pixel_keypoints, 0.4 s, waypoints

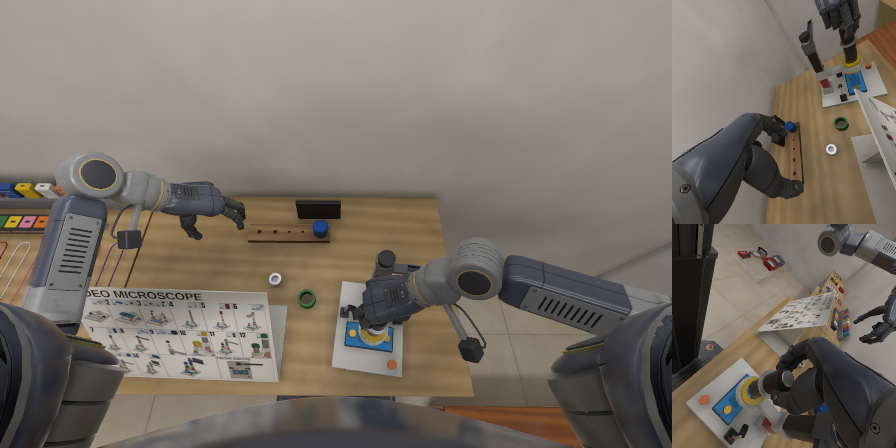R 86 186 586, -1 47 88, -99 12 -7, 28, tips 15 25 124, 24 67 125, 7 68 125, -10 43 56, -22 42 51. L -248 9 629, 0 49 87, -93 32 -18, 72, tips 15 -3 125, 24 -90 126, 6 -90 126, -10 -40 66, -22 -39 59. Base. Head 0 60. Camera 853, 0 -49 -87

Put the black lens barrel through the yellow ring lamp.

R552623514550639513534643515t502527491i498487496m499485494r500500500l501499501 L359457500359517499406494501t500500500i500500500m500499500r500500500l500500500 B500500500 E500500
